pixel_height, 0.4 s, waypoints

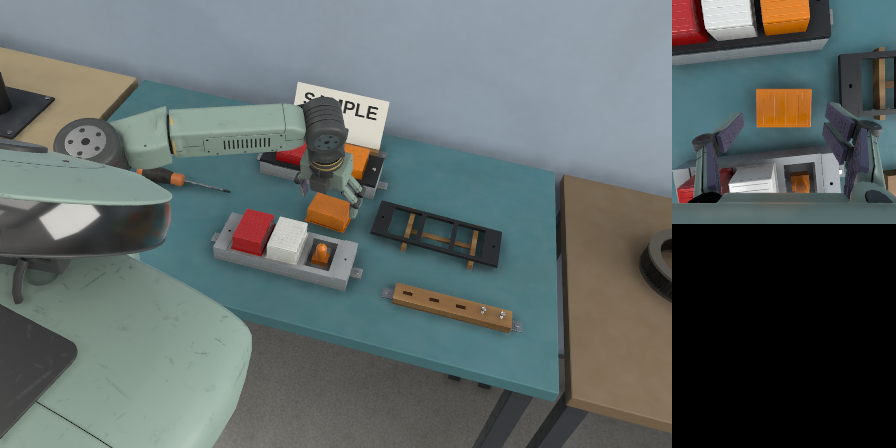R 65 822 903, 12 94 31, 94 0 -35, 98. Base. Camera 894, 7 70 71, 100 -10 0

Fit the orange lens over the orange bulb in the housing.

R329209029501500500500 B500500500
